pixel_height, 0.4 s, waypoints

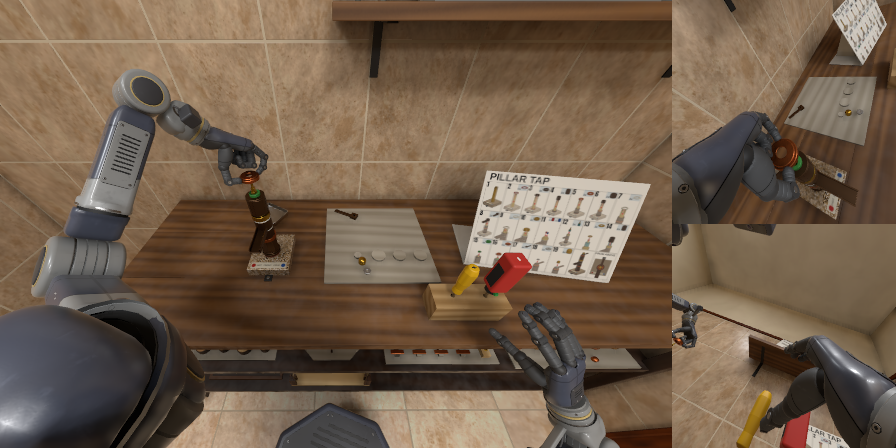R 332 437 172, -46 -7 89, -5 -99 -11, 96, tips 15 -12 123, 21 106 124, 4 106 125, -13 107 122, -28 104 102. L -211 307 473, 16 98 -13, -67 1 -74, 26, tips 16 -19 107, 16 -75 107, 6 -45 63, -10 -43 56, -22 -42 51. Base. Head 18 44. Camera 612, 0 70 72, 100 0 0

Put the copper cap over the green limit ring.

R509325175t500500500i500500500r500500500 L251184291498500500485t500494499i501506498r500500500l500500500 B500500500
